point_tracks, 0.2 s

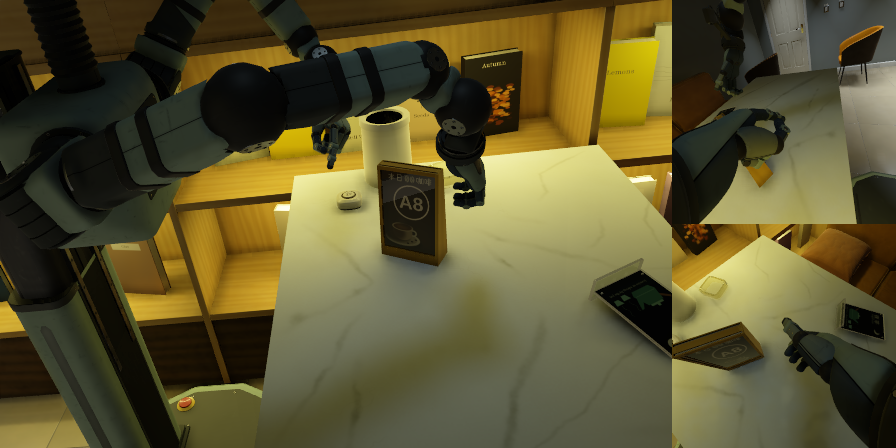R 159 -56 888, -47 41 78, 88 27 39, 0, tips 54 80 67, 19 67 88, 4 71 93, -11 66 89. L -33 -118 1052, -32 94 12, -62 -31 73, 0, tips 28 -66 79, 24 -92 102, 4 -34 54, -9 -31 49. Camera 659, -12 -84 -54
0: (490.3, 146.7, 0.795)
1: (432.1, 184.8, 0.884)
2: (442.5, 188.6, 0.892)
3: (0.054, 0.080, 0.067)
4: (0.019, 0.067, 0.088)
5: (0.004, 0.071, 0.093)
6: (-0.011, 0.066, 0.089)
10: (338.0, 95.9, 1.037)
11: (313.6, 157.6, 1.059)
12: (320.1, 160.1, 1.045)
13: (0.028, -0.066, 0.079)
14: (0.024, -0.092, 0.102)
15: (0.004, -0.034, 0.054)
16: (-0.009, -0.031, 0.049)

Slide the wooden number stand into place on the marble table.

0: (488.5, 149.5, 0.838)
1: (433.3, 185.6, 0.927)
2: (443.2, 189.2, 0.935)
10: (353.9, 101.1, 1.064)
11: (330.5, 161.5, 1.087)
12: (337.1, 163.9, 1.072)
13: (0.028, -0.065, 0.079)
